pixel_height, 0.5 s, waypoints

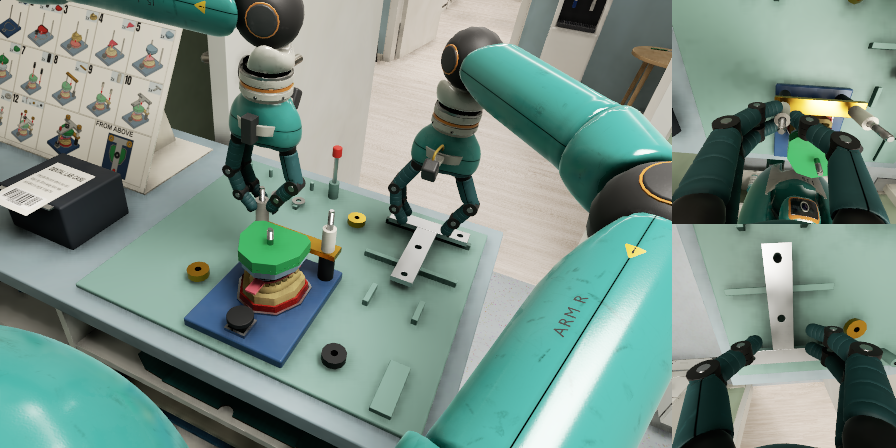R 167 398 565, -4 100 1, -91 -4 42, 48, tips 0 -33 146, 12 32 147, -12 32 147. L -65 354 521, -3 100 3, 91 4 -41, 6, tips 0 13 145, 12 -10 147, -12 -11 147. Base. Camera 467, 5 60 80, 100 -8 0

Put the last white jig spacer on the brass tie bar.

R425220063500500500498t500502500i500498500m500498500 L263203104500500500494t500494497i500505498m500505498 B500500500
